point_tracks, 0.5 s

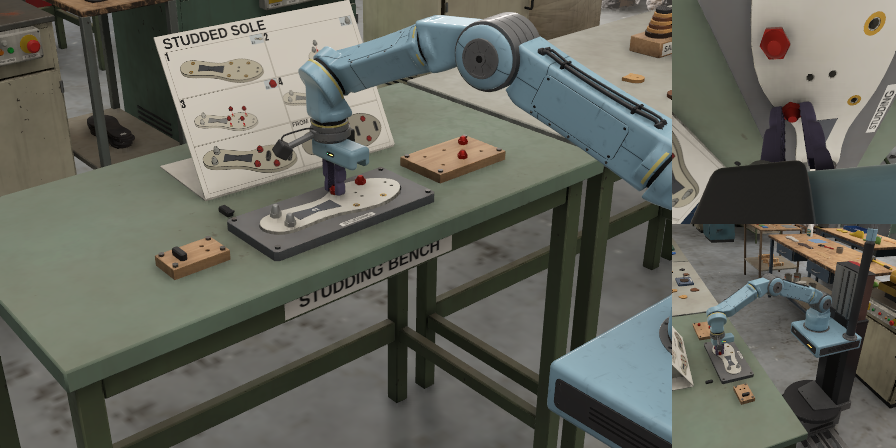R -7 -69 1664, 3 89 45, 66 32 -68, 15. Base. Camera 1608, -3 -89 -45
0: (328.7, 118.1, 1.610)
1: (324.3, 180.1, 1.676)
2: (337.6, 186.1, 1.652)
base: (0.000, 0.000, 0.000)

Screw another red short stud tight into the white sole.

0: (331.8, 117.7, 1.611)
1: (333.5, 180.3, 1.674)
2: (334.2, 185.0, 1.657)
